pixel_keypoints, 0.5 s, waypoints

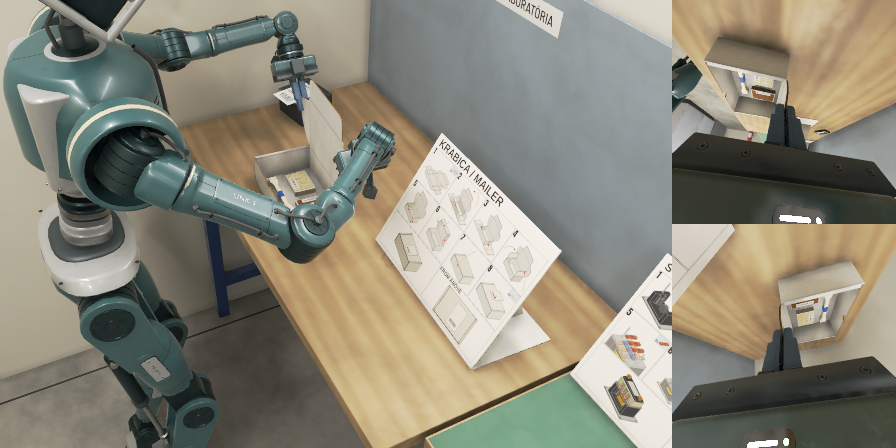R 35 -111 1626, -22 27 94, -93 23 -28, 2. L -86 -306 1852, 22 97 11, 93 -25 28, 3. Base. Camera 1136, 1 -76 -65

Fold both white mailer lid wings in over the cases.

R512402496512426497505427500 L443260492463324497459327496 B500500500
